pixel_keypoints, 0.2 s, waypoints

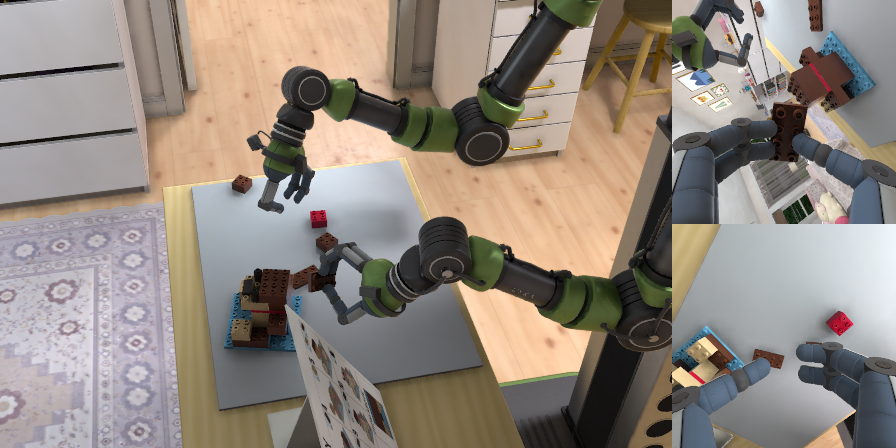R -93 -35 1604, 0 73 68, 56 -56 61, 24, tips 0 -21 130, 12 19 131, -12 20 131. L -19 89 1382, -79 -9 61, -1 99 13, 14, tips 0 16 129, 12 -15 131, -12 -15 131. Base. Camera 1200, 0 -73 -68

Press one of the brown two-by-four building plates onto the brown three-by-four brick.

R447396500443481500457462500t500500500i500500500m500500500 L543575515476574502473559497t500488493i500509496m500510495 B500500500
